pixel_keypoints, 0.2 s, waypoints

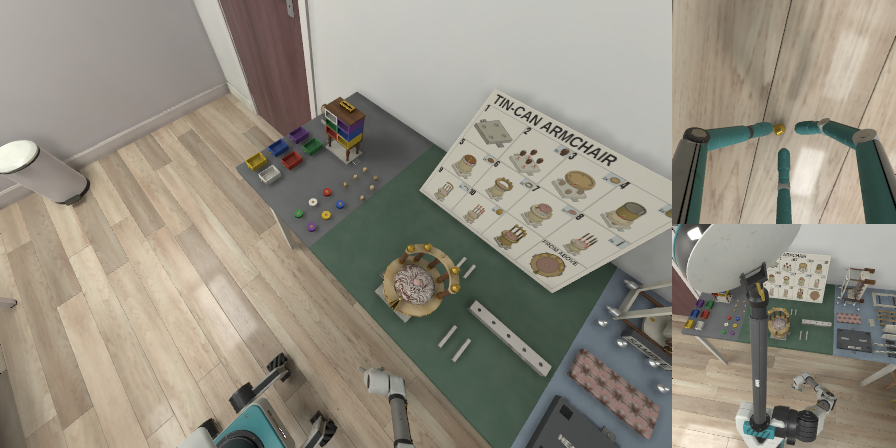R 164 746 1198, 1 45 90, -89 41 -20, 30, tips 0 -22 199, 19 11 199, -19 11 199. Base. Camera 1454, -1 -45 -89

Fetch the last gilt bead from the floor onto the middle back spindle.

R535726517535717515527725515t500500500i500500500m500500500 B500500500
